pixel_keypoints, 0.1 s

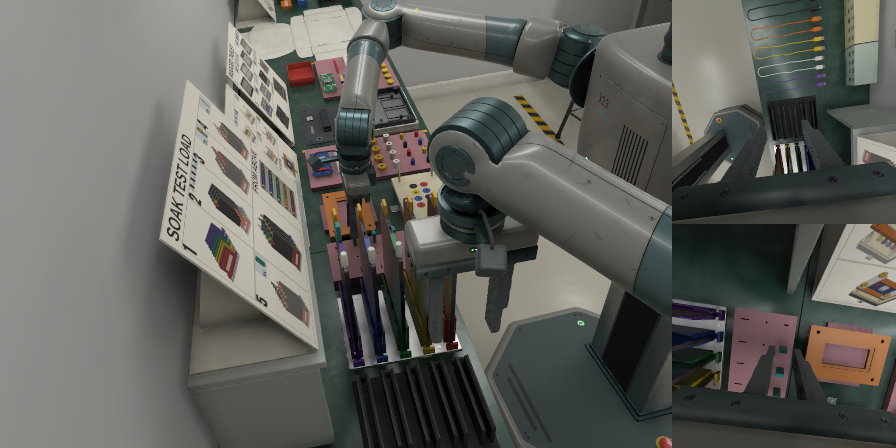R 41 7 1233, 2 76 65, -14 -64 76, 30. L 156 123 658, 11 75 65, -98 17 -4, 60. Camera 893, -11 -75 -65

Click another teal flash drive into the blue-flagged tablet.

R518454514519526514516505513 L631544500
